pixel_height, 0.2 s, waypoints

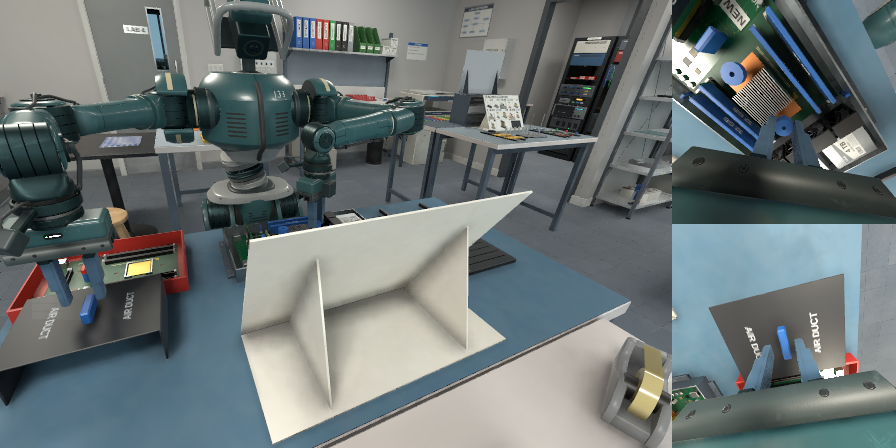R -356 315 373, 0 100 0, -90 0 -43, 30. L -34 355 728, 0 100 0, 48 0 88, 22. Base. Camera 419, 2 44 90, 100 -5 0

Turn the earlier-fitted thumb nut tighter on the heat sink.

R082291104499500500500 L315221062500556499495 B500499500
